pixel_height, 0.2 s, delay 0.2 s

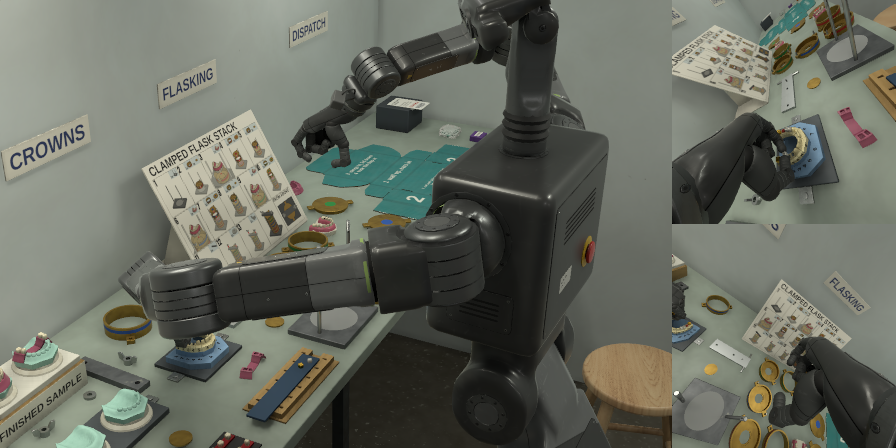R -27 643 1604, 0 100 0, -86 0 51, 28, tips 16 17 107, 16 77 108, 6 43 74, -10 40 66, -21 39 60. L -267 894 1382, 2 100 6, -18 6 -98, 0, tips 18 -35 106, 19 -55 108, 6 -43 70, -10 -41 63, -22 -39 57. Base. Camera 944, 0 43 90, 100 0 0

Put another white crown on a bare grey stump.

R321165301t500500500i500501500m500500500r500500499l500500500 L187342046499501501500t500499499i500502499m500500501r500500501l500500501 B500500500
